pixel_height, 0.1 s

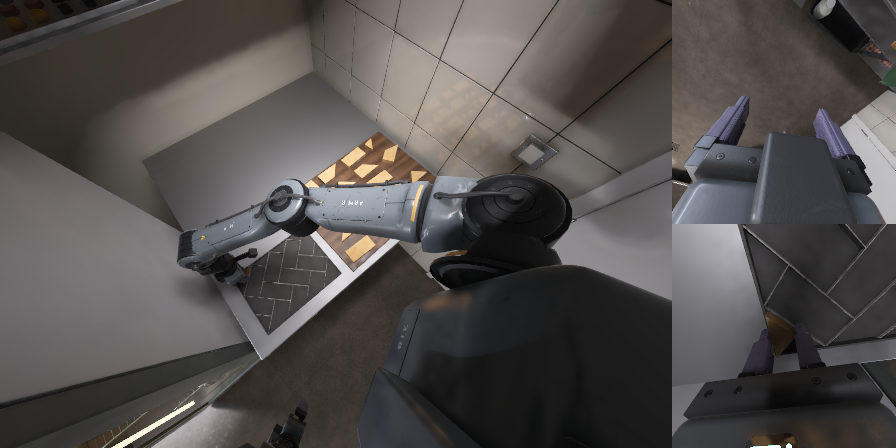R -334 808 146, 0 100 0, 64 0 -77, 33. L -117 805 -279, 0 100 0, 43 0 90, 94. Base. Head -64 67. Camera 841, 0 92 39, 100 0 0

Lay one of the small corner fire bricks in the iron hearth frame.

R242274030500500500492 L293425037 B500500500 E500500
